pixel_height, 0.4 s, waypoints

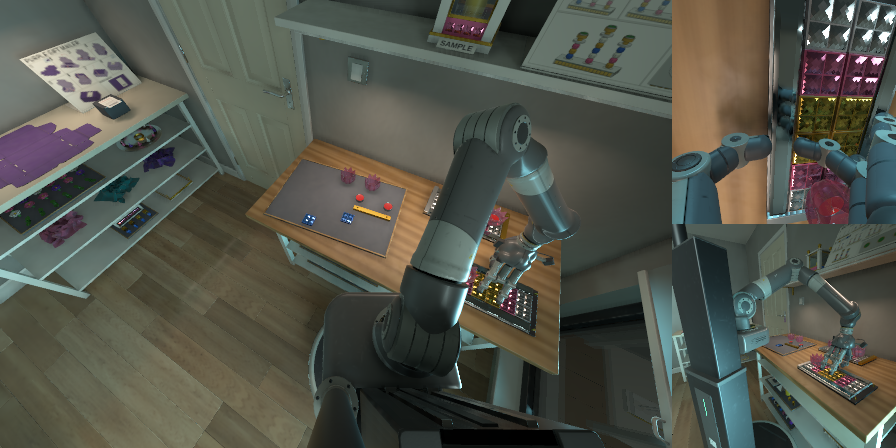R 572 793 286, -9 98 -16, -46 -19 -87, 22, tips 0 -25 158, 30 108 170, 0 21 161, -30 96 176. Camera 824, 0 85 53, 100 0 0

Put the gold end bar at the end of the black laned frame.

R485259079502499500502t500501500i500511492m500502499r500525484
